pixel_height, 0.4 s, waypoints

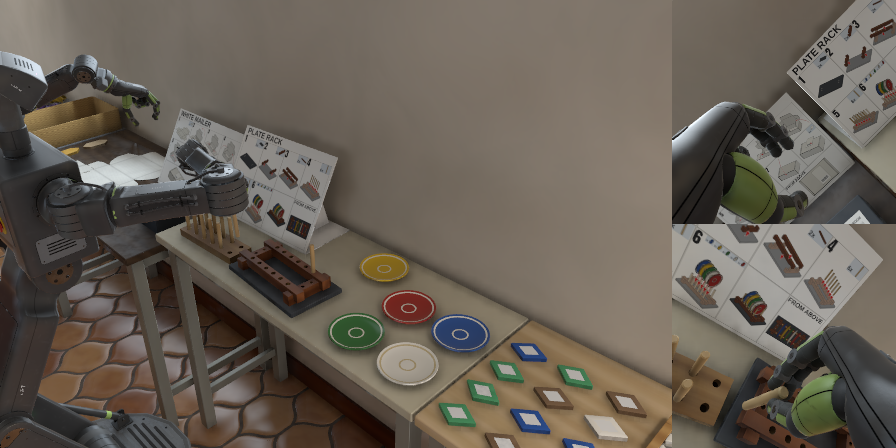R -313 813 1545, 0 100 0, 77 0 64, 4, tips 15 35 124, 23 55 126, 7 53 125, -10 41 59, -22 41 53. L -610 652 1845, 16 98 8, -86 18 -48, 44, tips 15 -17 124, 24 -76 126, 6 -76 125, -10 -40 66, -22 -39 59. Base. Camera 998, -2 49 87, 100 3 0

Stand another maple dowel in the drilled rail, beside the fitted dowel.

R256198231500500500496t501503499i499497499m500499499r500500500l501499500 L144118347500500500501t500500500i500500499m500500500r500500500l501500500 B500500500
